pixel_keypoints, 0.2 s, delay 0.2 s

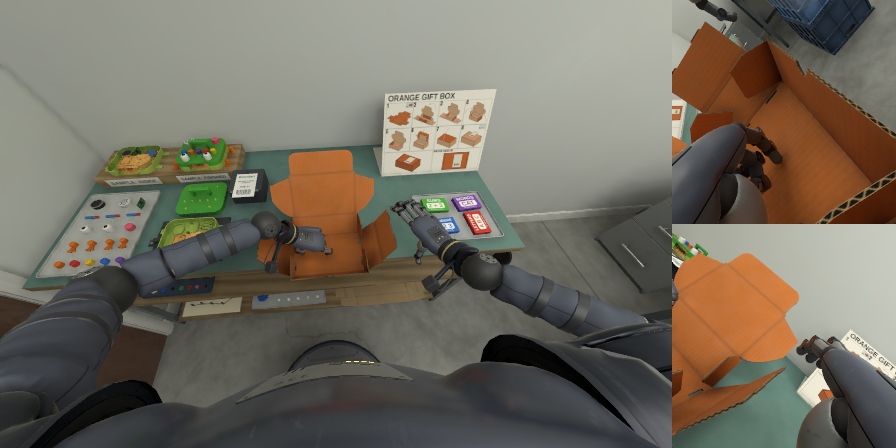R 195 31 640, -23 12 97, -40 -92 2, 96, tips 15 -36 106, 21 130 107, 4 130 108, -12 130 105, -31 124 85. L -69 95 730, 1 40 91, -100 0 1, 43, tips 15 -7 119, 15 -87 120, 6 -44 74, -10 -40 66, -22 -39 59. Base. Head -6 56. Camera 670, 0 -56 -83

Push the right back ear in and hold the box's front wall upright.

R582482478570532459554475499t500500500i500500500m500501499r500501499l500501499 L475526511467544508489544509t500499500i501496501m500500501r500500500l500500500 B500500500
